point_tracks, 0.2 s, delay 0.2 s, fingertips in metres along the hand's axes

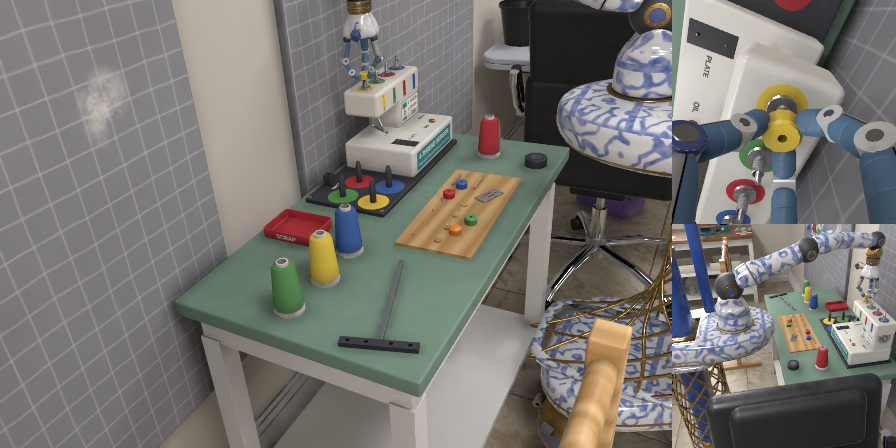R 70 -382 1591, 9 86 50, -77 -26 59, 20, tips 0 -19 146, 16 8 146, -15 9 145. Base. Camera 1470, -10 -86 -50
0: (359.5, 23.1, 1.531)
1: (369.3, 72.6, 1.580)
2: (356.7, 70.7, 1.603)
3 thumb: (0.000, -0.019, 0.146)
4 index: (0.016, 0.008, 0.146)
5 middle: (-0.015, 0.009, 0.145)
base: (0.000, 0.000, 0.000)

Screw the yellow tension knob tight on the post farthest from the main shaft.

0: (360.0, 23.6, 1.532)
1: (363.5, 73.6, 1.581)
2: (363.4, 70.7, 1.603)
3 thumb: (0.000, 0.002, 0.135)
4 index: (-0.010, -0.007, 0.128)
5 middle: (0.008, -0.010, 0.127)
